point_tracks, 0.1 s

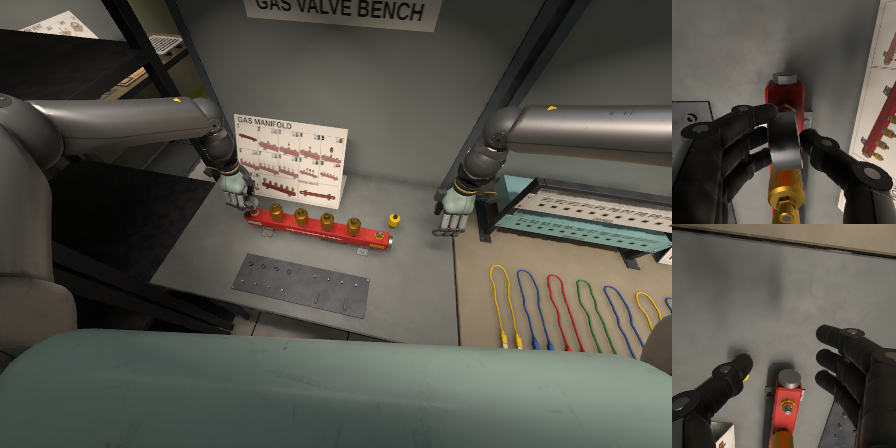R 313 -9 684, -1 55 84, -3 84 -55, 56, tips 0 -37 145, 23 36 147, 0 36 147, -23 36 147. L -299 -77 773, 0 54 84, 30 -81 51, 24, tips 0 22 145, 23 -14 145, 0 -20 147, -23 -15 145. Base. Head 2 57. Camera 749, 0 -54 -84
0: (458.5, 193.7, 0.584)
1: (437.1, 209.9, 0.705)
2: (442.8, 231.0, 0.663)
3: (0.000, -0.037, 0.145)
4: (0.023, 0.036, 0.147)
5: (0.000, 0.036, 0.147)
6: (-0.023, 0.036, 0.147)
10: (233.0, 174.8, 0.672)
11: (249.5, 195.4, 0.784)
12: (243.0, 205.3, 0.762)
13: (0.000, 0.022, 0.145)
14: (0.023, -0.014, 0.145)
15: (0.000, -0.020, 0.147)
16: (-0.023, -0.015, 0.145)
base: (0.000, 0.000, 0.000)
head: (0.043, 0.995)

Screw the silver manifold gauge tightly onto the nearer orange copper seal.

0: (458.6, 193.8, 0.583)
1: (437.2, 209.9, 0.705)
2: (442.9, 231.0, 0.663)
3: (0.000, -0.038, 0.145)
4: (0.023, 0.036, 0.146)
5: (0.000, 0.037, 0.147)
10: (233.6, 175.1, 0.671)
11: (251.0, 194.0, 0.787)
12: (242.6, 207.4, 0.757)
13: (0.000, 0.031, 0.145)
14: (0.023, -0.030, 0.146)
15: (0.000, -0.027, 0.147)
16: (-0.023, -0.026, 0.146)
